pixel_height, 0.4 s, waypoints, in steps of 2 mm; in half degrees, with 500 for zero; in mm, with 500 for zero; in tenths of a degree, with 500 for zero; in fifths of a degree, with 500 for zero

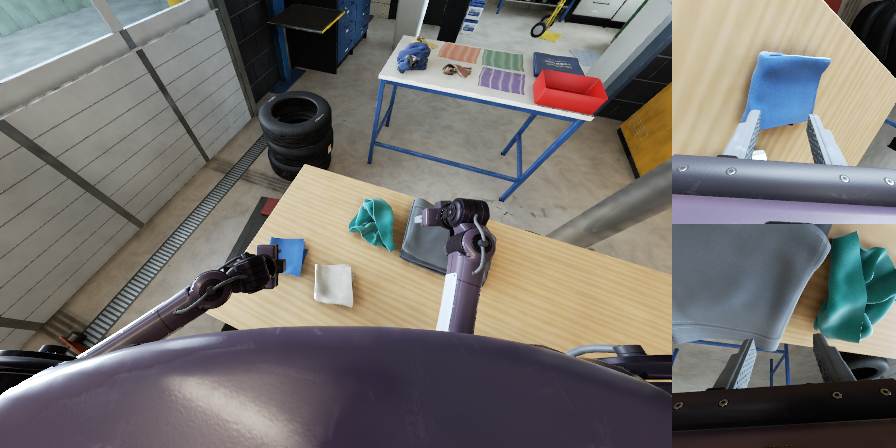R 293 601 390, -1 87 49, -100 0 0, 60. L -179 647 270, 0 87 50, 0 -50 87, 49. Base. Head 0 58. Camera 1561, 0 85 53, 100 0 0

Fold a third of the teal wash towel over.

R391233459474500499500 L276260457 B500500500
